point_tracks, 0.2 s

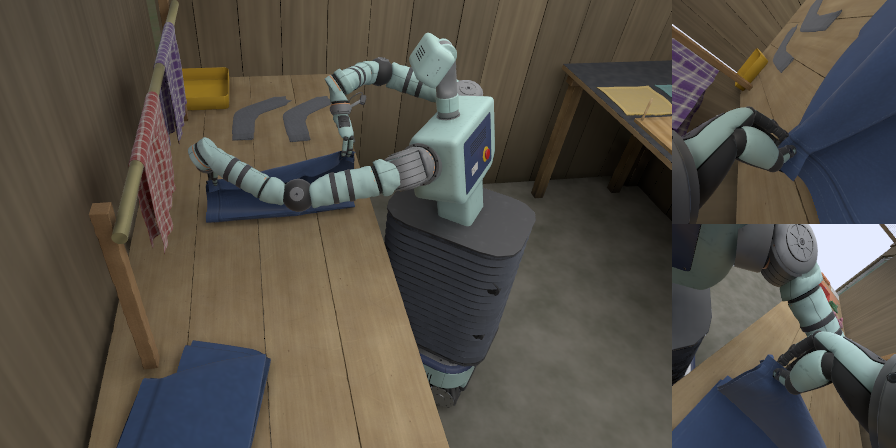R 31 -221 1609, -3 76 65, 15 65 -75, 0, tips 15 40 101, 18 49 105, 2 45 105. L -384 -129 1656, -3 75 66, 24 65 -72, 0, tips 15 -38 101, 17 -51 105, 2 -47 104. Base. Camera 1893, 4 -75 -66
0: (346.8, 116.3, 1.531)
1: (344.6, 149.3, 1.616)
2: (345.7, 152.9, 1.601)
3: (0.015, 0.040, 0.101)
4: (0.018, 0.049, 0.105)
5: (0.002, 0.045, 0.105)
10: (208.7, 150.3, 1.577)
11: (213.8, 184.1, 1.649)
12: (213.4, 180.3, 1.663)
13: (0.015, -0.038, 0.101)
14: (0.017, -0.051, 0.105)
15: (0.002, -0.047, 0.104)
base: (0.000, 0.000, 0.000)

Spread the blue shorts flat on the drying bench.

0: (347.7, 118.3, 1.523)
1: (345.4, 151.3, 1.608)
2: (346.4, 154.9, 1.593)
3: (0.018, 0.064, 0.085)
4: (0.016, 0.024, 0.092)
5: (0.004, 0.034, 0.098)
10: (208.4, 152.6, 1.569)
11: (213.6, 186.4, 1.641)
12: (213.2, 182.6, 1.655)
13: (0.017, -0.064, 0.085)
14: (0.017, -0.027, 0.093)
15: (0.004, -0.036, 0.098)
base: (0.006, -0.007, 0.000)
